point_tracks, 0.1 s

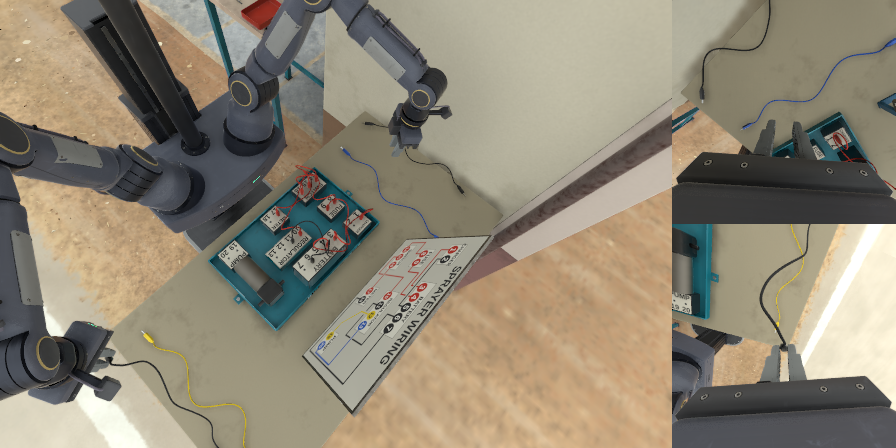R -429 247 606, -16 34 93, -33 87 -37, 10. L 168 -216 936, -16 38 91, 9 92 -37, 24. Base. Camera 946, 5 -38 -93
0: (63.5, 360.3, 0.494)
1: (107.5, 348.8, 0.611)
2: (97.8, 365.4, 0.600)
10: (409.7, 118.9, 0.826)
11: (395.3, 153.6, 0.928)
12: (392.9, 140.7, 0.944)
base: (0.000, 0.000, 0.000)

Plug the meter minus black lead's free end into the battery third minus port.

0: (34.0, 354.0, 0.453)
1: (96.3, 350.4, 0.567)
2: (89.2, 362.4, 0.559)
10: (414.6, 113.7, 0.844)
11: (405.1, 148.3, 0.947)
12: (403.9, 135.7, 0.963)
